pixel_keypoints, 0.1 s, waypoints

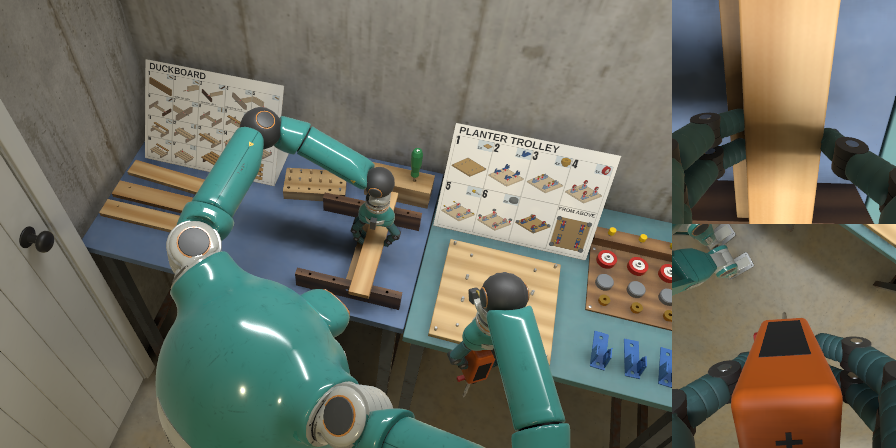R 261 252 1191, -1 60 80, 96 -22 17, 35, tips 0 -25 144, 12 27 146, -12 27 146. L 102 41 1687, 0 59 81, 96 23 -17, 45, tips 0 31 144, 12 -31 146, -12 -31 146. Base. Camera 1483, -1 -59 -81

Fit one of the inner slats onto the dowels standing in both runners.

R652656499628705501649698498t500534484i500469488m500468487 L540482501546526502529518500t500463483i500531490m500530490 B500500500
